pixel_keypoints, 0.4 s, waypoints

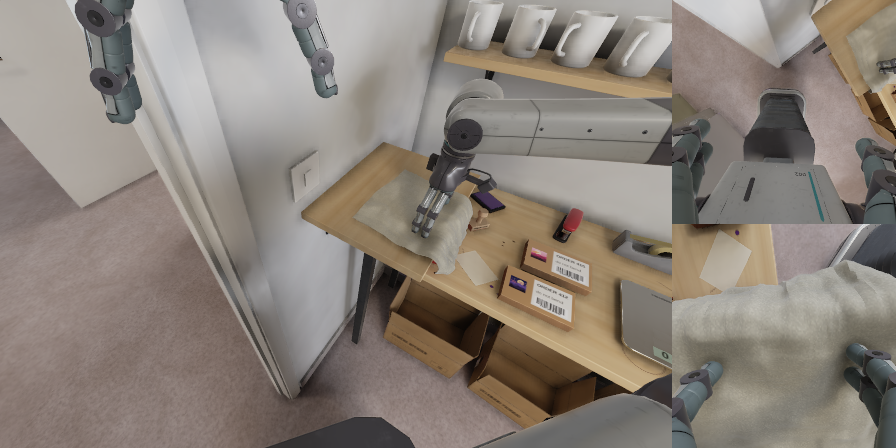R 220 -24 612, -2 69 72, -63 55 -54, 111, tips 0 -65 145, 12 64 146, -12 63 146. L -81 -105 208, -2 70 72, 96 -19 20, 126, tips 0 75 145, 12 -74 147, -12 -74 147. Camera 1496, 2 -70 -72

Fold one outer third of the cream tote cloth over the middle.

R615419500607463501588511499t500502500i500498501m500499501 L323060504486282502286306503
